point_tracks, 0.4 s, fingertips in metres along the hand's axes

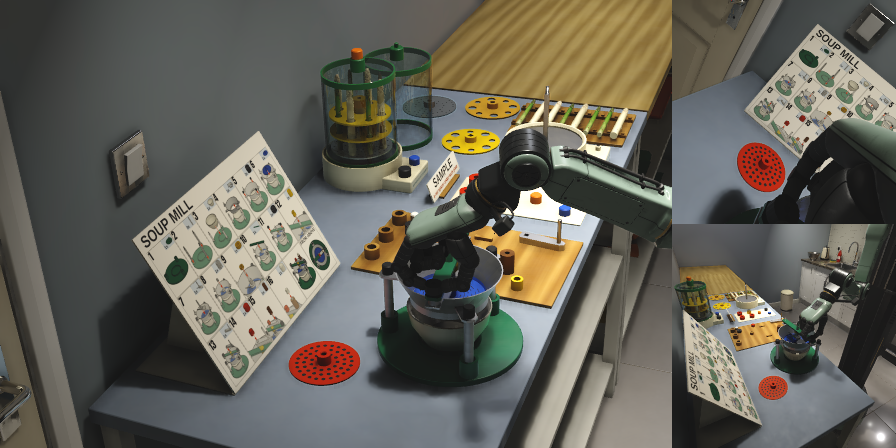R 152 102 1618, 3 87 49, -95 -13 27, 9, tips 22 36 128, 24 75 130, 8 54 77, -14 51 68. Base. Camera 1059, -6 -87 -49
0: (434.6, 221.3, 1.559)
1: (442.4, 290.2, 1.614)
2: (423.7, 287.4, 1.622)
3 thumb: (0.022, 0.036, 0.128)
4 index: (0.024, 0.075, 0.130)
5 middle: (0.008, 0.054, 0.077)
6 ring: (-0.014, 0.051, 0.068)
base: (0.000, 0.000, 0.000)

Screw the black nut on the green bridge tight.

0: (435.5, 222.2, 1.556)
1: (439.3, 291.5, 1.611)
2: (429.6, 286.5, 1.624)
3 thumb: (0.024, 0.046, 0.124)
4 index: (0.026, 0.065, 0.126)
5 middle: (0.008, 0.054, 0.076)
